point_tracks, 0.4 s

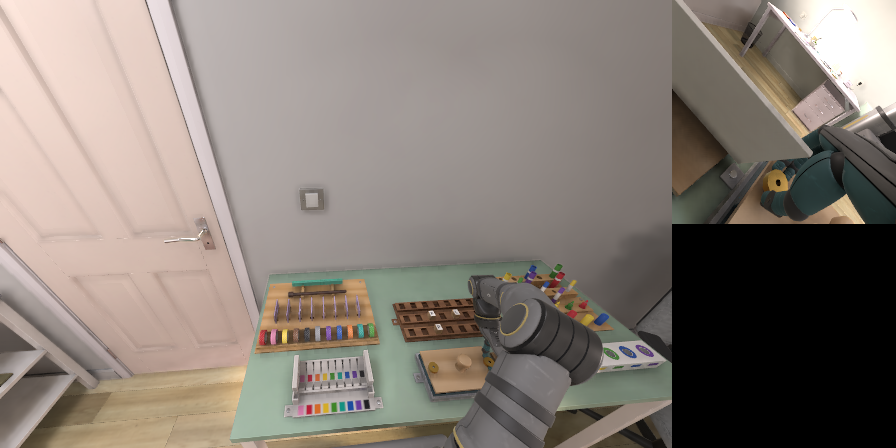R 433 386 627, 0 84 54, 13 53 -84, 20, tips 12 21 104, 18 53 105, 3 53 105. Base. Camera 723, 0 -85 -53
0: (507.2, 336.6, 0.562)
1: (484.8, 353.8, 0.643)
2: (495.0, 368.9, 0.610)
3: (0.012, 0.021, 0.104)
4: (0.018, 0.053, 0.105)
5: (0.003, 0.053, 0.105)
base: (0.000, 0.000, 0.000)

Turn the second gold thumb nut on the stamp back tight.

0: (506.4, 336.2, 0.564)
1: (487.7, 356.7, 0.637)
2: (490.7, 365.6, 0.617)
3: (0.014, 0.032, 0.102)
4: (0.017, 0.044, 0.102)
5: (0.004, 0.047, 0.103)
